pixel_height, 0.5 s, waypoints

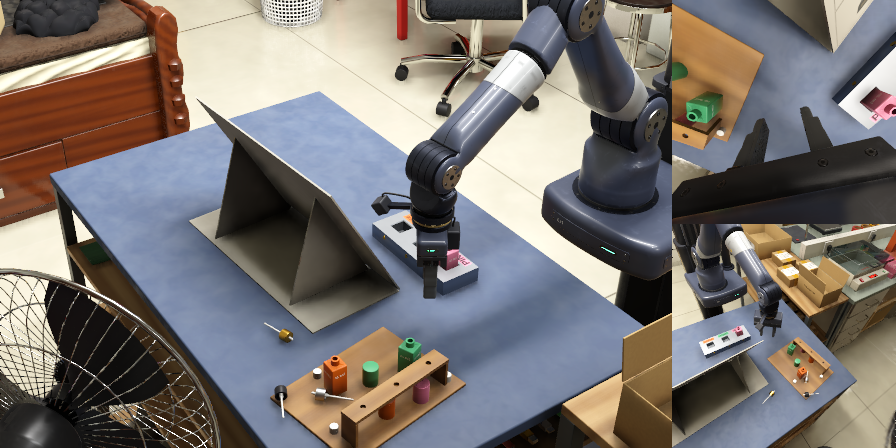R 146 1050 1337, 1 100 1, 5 -1 100, 42. Base. Camera 1150, 0 57 82, 100 1 0

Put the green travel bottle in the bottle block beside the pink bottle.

R409326100499561501500 B500500500
